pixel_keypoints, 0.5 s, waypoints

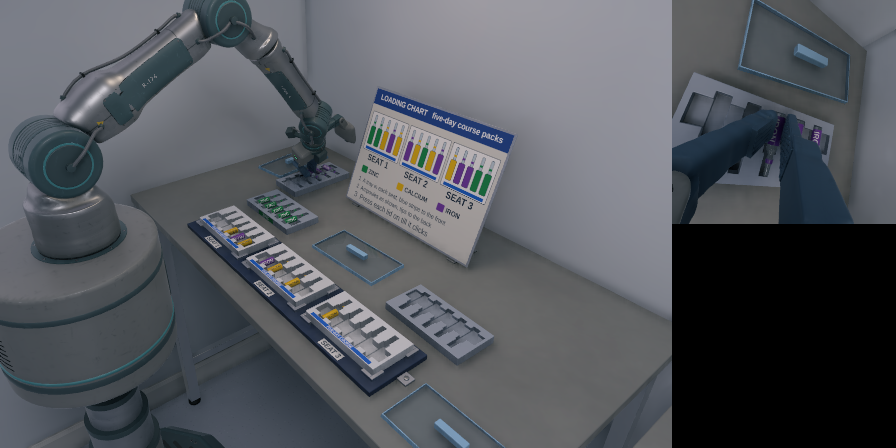R -76 -162 1594, -10 41 91, 74 -57 34, 10. Base. Camera 718, -1 -86 -52

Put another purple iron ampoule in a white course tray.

R463379443452420442457412443 B500500500
